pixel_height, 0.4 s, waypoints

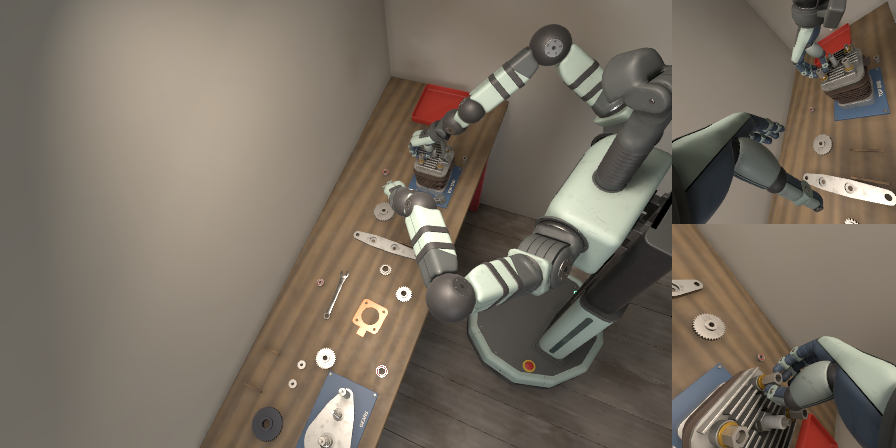R 53 1201 829, 1 100 0, -92 1 39, 15, tips 12 25 104, 18 53 105, 3 53 105, -11 54 102. L -20 1114 616, 0 100 1, 33 1 -94, 81, tips 13 10 103, 18 -89 104, 3 -89 105, -11 -90 102. Base. Camera 1393, -16 88 45, 98 18 0

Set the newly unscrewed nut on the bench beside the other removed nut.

R421155190500500500493t500502500i500499500m500492500r500492500 L400202279500500500500 B500500500
